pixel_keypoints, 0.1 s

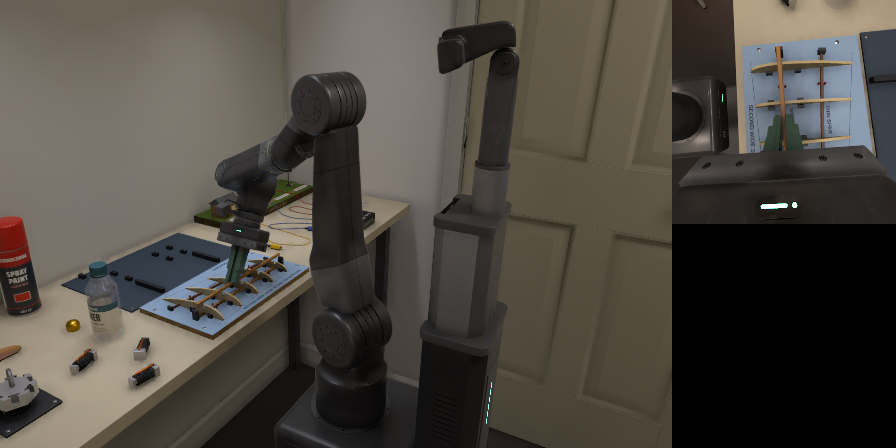R -236 122 1221, -24 97 -6, -87 -19 46, 5. Base. Camera 617, 1 -93 -37

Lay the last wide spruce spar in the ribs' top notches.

R410503500400580501394577499 B500500500
